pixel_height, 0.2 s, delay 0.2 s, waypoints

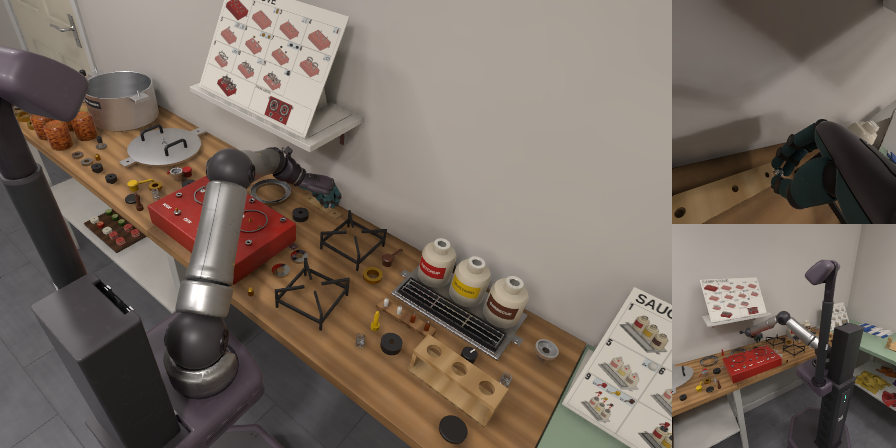R 22 897 1145, 31 95 0, 95 -31 0, 5, tips 15 37 124, 24 59 126, 6 57 124, -10 41 57, -21 41 52. Base. Camera 942, 3 65 76, 100 -5 0

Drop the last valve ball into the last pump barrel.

R327202046500500496495t501510497i498494498m500496498r499500500l500501499 B500500500
